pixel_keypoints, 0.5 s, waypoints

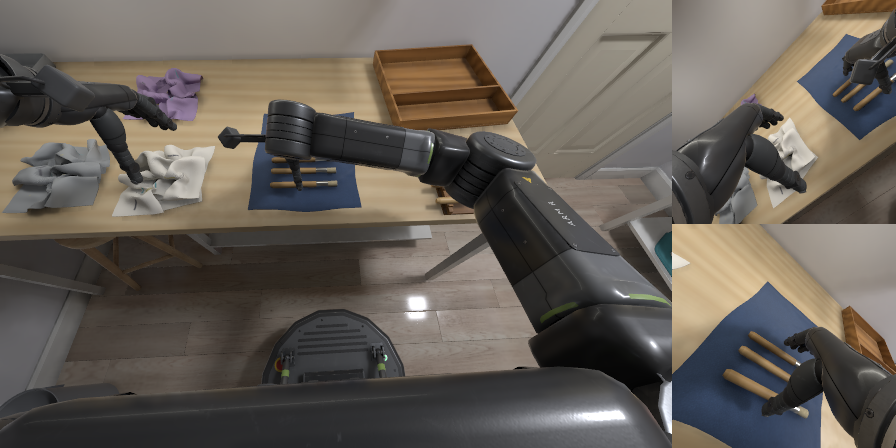R -85 -140 558, -1 44 90, -4 -90 44, 96, tips 15 -12 123, 21 104 125, 4 106 126, -12 107 122, -28 104 102. L -309 -127 394, -1 44 90, -12 89 -44, 96, tips 15 12 123, 21 -106 124, 4 -106 125, -13 -107 122, -28 -104 102. Base. Head -3 54. Camera 474, 1 -44 -90

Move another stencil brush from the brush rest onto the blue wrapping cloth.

R456358527t500500500i500502499m500499499r500500500l500500500 L249280500 B500500500
